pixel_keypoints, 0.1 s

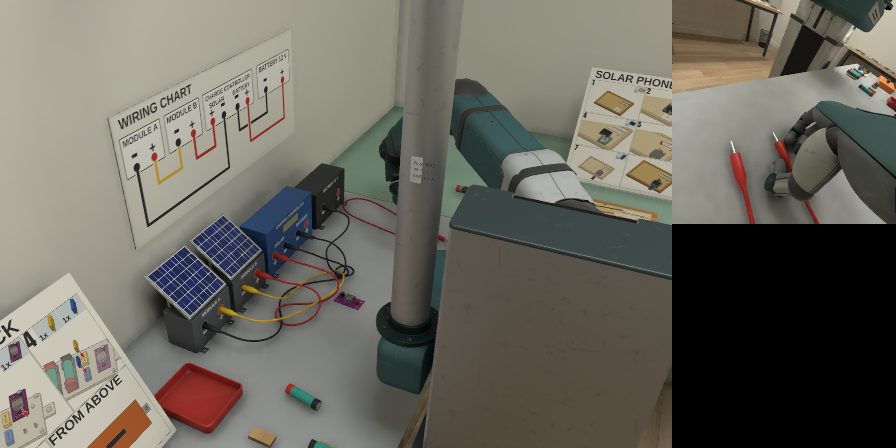R 199 60 1407, 27 82 51, -8 54 -84, 14, tips 17 27 107, 17 67 108, 6 43 74. Base. Camera 811, 0 -84 -54

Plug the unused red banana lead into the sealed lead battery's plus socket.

R575472500586532498587543502t501505500i501495500m500500499 B500500500
